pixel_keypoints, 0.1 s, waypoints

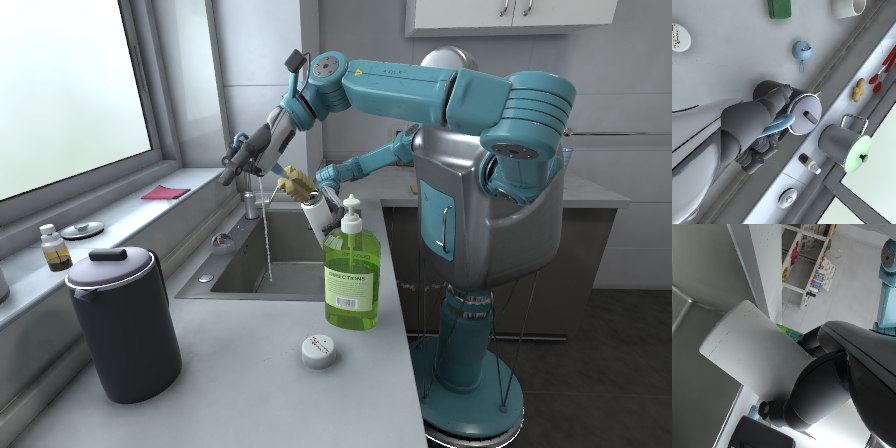R -49 12 959, -57 68 -46, 76 21 -62, 43, tips 16 19 124, 22 77 125, 4 77 124. L -197 -112 523, -100 2 -2, -2 -100 -7, 0, tips 65 -96 79, 23 -44 60, 5 -43 55. Base. Camera 695, -1 -92 -39

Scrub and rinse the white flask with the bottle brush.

R505463500476502495488508505t503535489i499475494m501488497 L450388500372380500372400500t499500500i501497495m501495496 B500500500
